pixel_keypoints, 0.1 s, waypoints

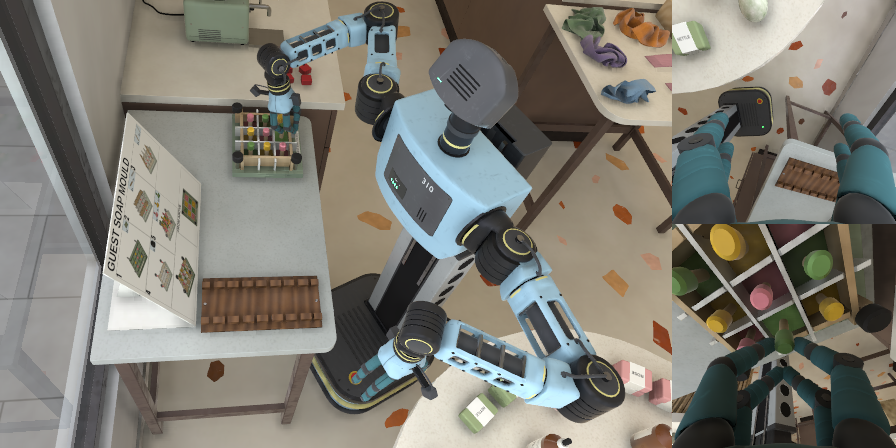R -134 -274 1483, 10 61 78, 35 -76 55, 14, tips 18 -14 130, 19 16 131, -19 4 131, -19 -6 131. L 107 293 1026, -16 56 81, -87 30 -38, 112, tips 19 66 131, 19 -66 131, -19 -66 131, -19 66 131. Base. Camera 2031, 16 -56 -81

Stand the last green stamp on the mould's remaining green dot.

R444306503451360505453353500t500512495i500479491m500481489r500518490 L569688499524741501580701499 B500499500
